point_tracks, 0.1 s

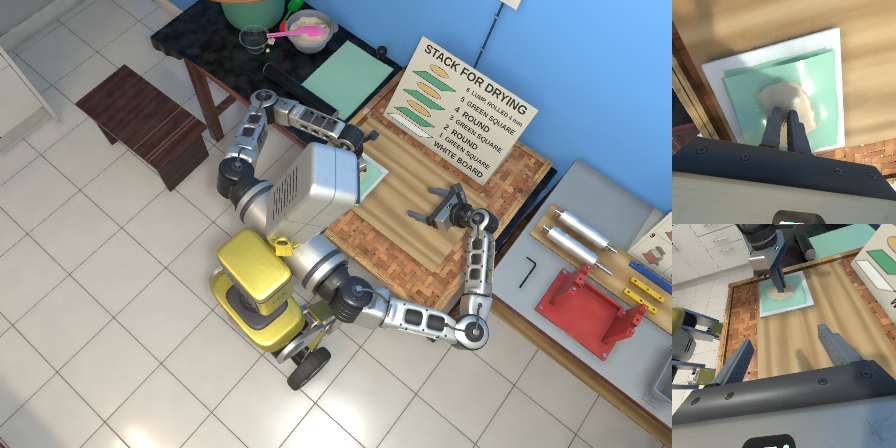R 250 -64 1449, -65 -28 70, 65 -69 32, 90. L 55 -174 1611, 6 34 94, 40 85 -34, 10. Base. Camera 1471, 4 -39 -92
0: (455.0, 212.2, 1.364)
1: (409.8, 214.1, 1.431)
2: (432.1, 188.5, 1.466)
10: (350.9, 151.6, 1.499)
11: (353.9, 173.2, 1.606)
12: (350.1, 165.5, 1.616)
base: (0.000, 0.000, 0.000)

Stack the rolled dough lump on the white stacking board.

0: (454.9, 212.2, 1.364)
1: (409.7, 214.0, 1.431)
2: (432.1, 188.5, 1.467)
10: (350.9, 151.8, 1.500)
11: (354.2, 174.1, 1.606)
12: (349.7, 165.0, 1.618)
base: (0.000, 0.000, -0.001)
